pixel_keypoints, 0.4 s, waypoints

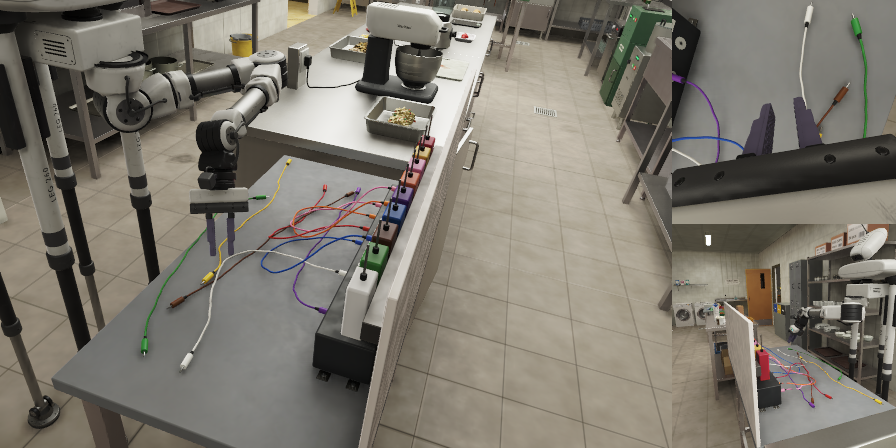R -227 51 976, 4 100 3, -98 4 -20, 23. Base. Camera 717, 9 -83 -55

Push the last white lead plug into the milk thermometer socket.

R369486453372582443350576455 B500500500
